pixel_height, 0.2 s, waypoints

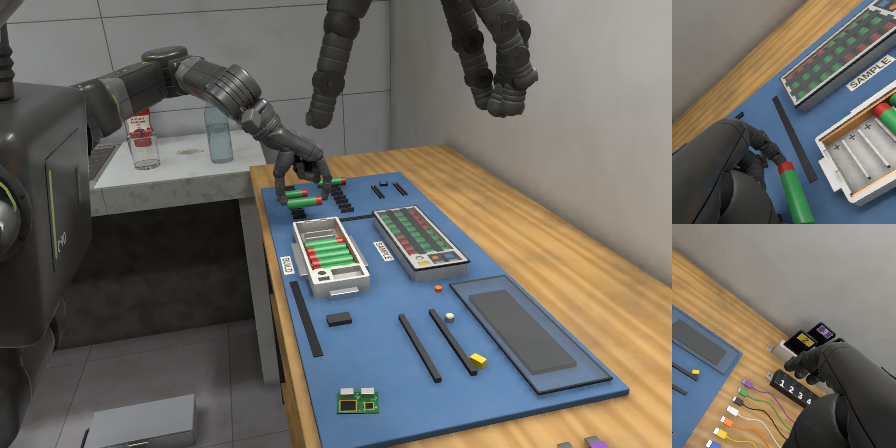R 44 69 343, 0 100 0, 98 0 21, 96, tips 15 -12 123, 21 106 124, 4 106 125, -13 107 122, -28 104 102. L -75 342 891, 0 100 1, -98 0 -21, 41, tips 15 -8 124, 15 -82 125, 6 -45 63, -10 -41 57, -22 -41 51. Base. Camera 407, -2 41 91, 100 5 0

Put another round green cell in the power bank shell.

R406100339500500500500t500500500 L313206065500500499485t500488500i501512499m500500500r499499499l501501500 B500501500
